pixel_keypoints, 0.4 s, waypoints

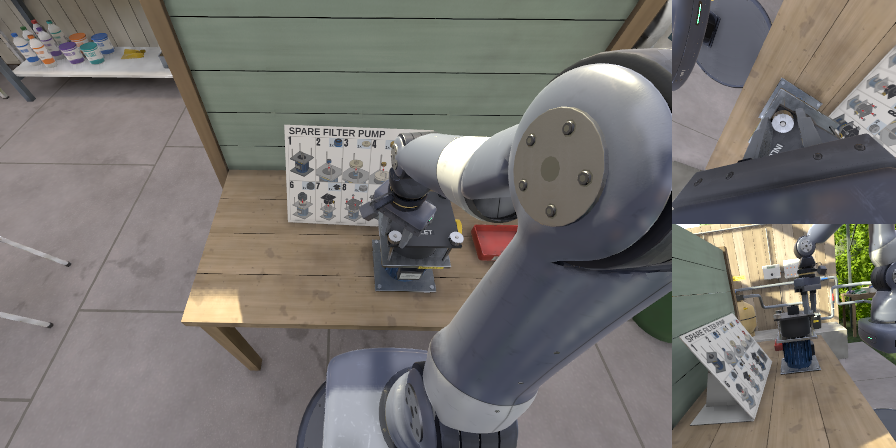R 127 25 657, 0 59 81, -74 -55 40, 36. Base. Camera 799, 0 -59 -81

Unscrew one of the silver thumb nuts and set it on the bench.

R569460500558532491558500507 B500500500
